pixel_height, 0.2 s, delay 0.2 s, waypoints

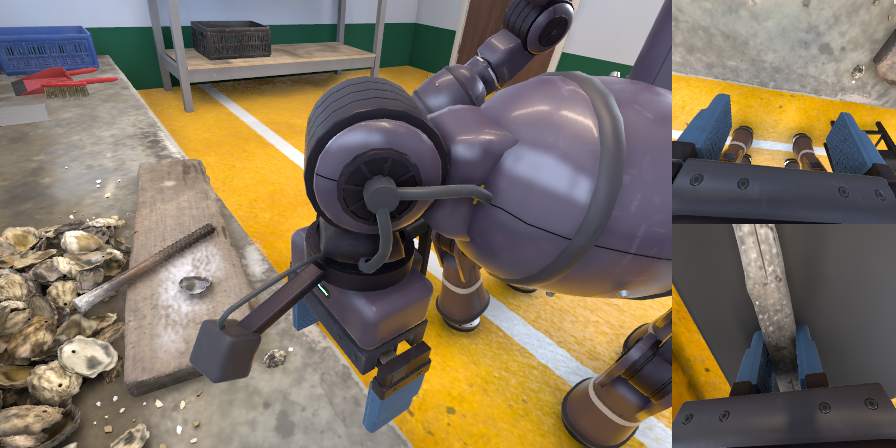R 137 483 813, -8 99 7, 71 0 70, 23. L 24 257 192, 0 100 1, -56 0 83, 94. Camera 517, 3 56 83, 100 -6 0

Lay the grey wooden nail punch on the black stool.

R377202033500500500522 L346352260499500500500
